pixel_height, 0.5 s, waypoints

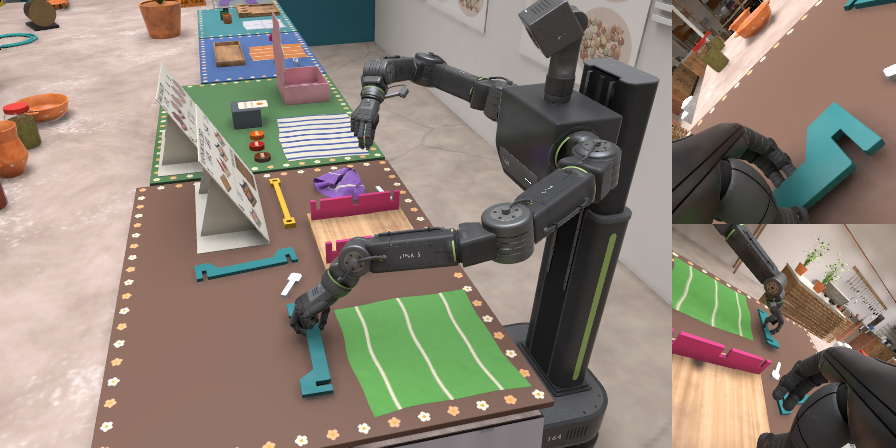R 72 620 1424, -6 98 -17, -37 -18 -91, 29, tips 13 18 105, 20 60 105, 5 60 106, -9 34 56, -18 33 50. L -70 825 931, 0 100 0, 98 0 20, 24, tips 12 -20 104, 21 -57 105, 5 -57 105, -8 -35 48, -18 -35 43. Base. Camera 851, -1 52 85, 100 2 0

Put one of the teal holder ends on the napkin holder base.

R367143231500500500501t500499500i500501500m500501500r500500500l500500500 L342246162515558528485t503472489i498515495m499514494r500500500l500500500 B500500500
